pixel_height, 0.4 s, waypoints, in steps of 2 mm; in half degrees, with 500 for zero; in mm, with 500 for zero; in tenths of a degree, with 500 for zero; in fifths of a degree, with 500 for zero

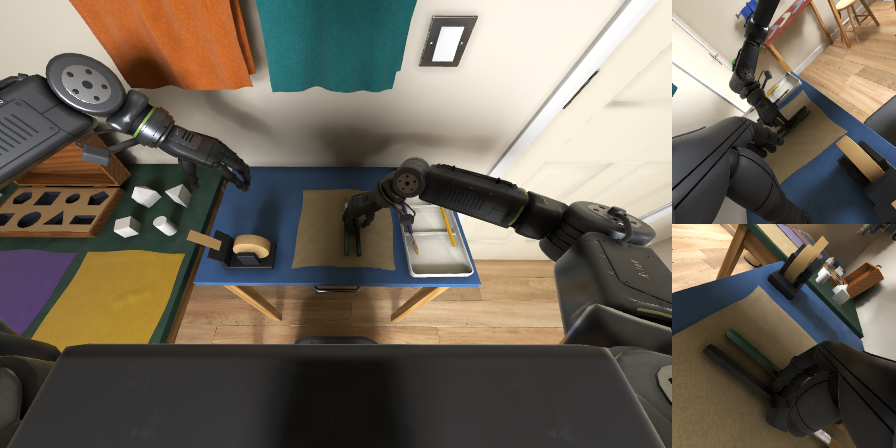R 60 521 320, 0 100 0, -100 0 3, 16, tips 11 25 105, 20 53 105, 5 54 105, -9 36 47, -18 35 43. L -229 335 298, 0 100 0, -100 0 1, 81, tips 13 10 103, 18 -89 104, 3 -90 105, -11 -90 102, -24 -88 86. Base. Head 0 58. Camera 1337, 0 85 53, 100 0 0

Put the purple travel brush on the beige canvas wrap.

R365216426500500500504t501498500i500502500m500502500r500498504l500498504 L219184501 B500500500
